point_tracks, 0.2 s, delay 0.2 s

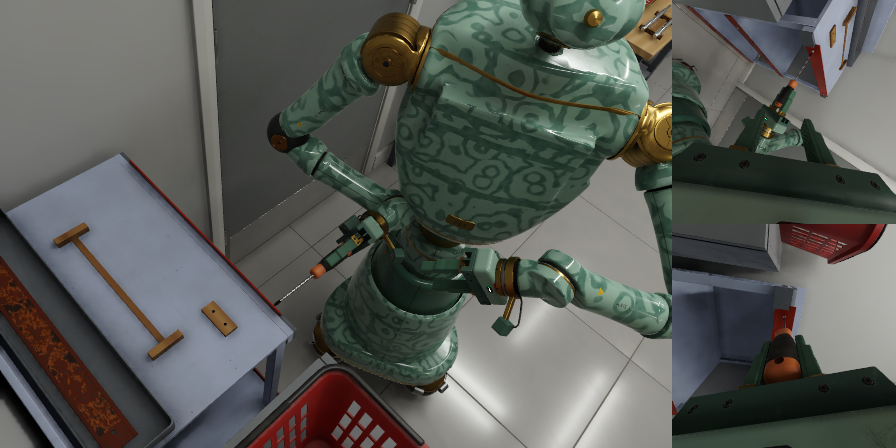R -17 79 1083, -70 53 -48, 38 -29 -88, 32. L 177 94 953, -82 4 57, -47 -60 -64, 50. Base. Camera 1838, 14 -57 -81
0: (365.9, 230.1, 1.140)
1: (322.2, 264.4, 1.105)
2: (331.3, 258.8, 1.060)
10: (499.1, 276.5, 0.884)
11: (425.8, 264.6, 0.930)
12: (439.5, 285.3, 0.975)
base: (0.000, 0.000, 0.000)

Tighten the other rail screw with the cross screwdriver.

0: (363.6, 232.5, 1.135)
1: (318.5, 263.6, 1.096)
2: (329.5, 264.9, 1.061)
10: (499.1, 276.4, 0.884)
11: (425.8, 264.5, 0.930)
12: (439.5, 285.3, 0.975)
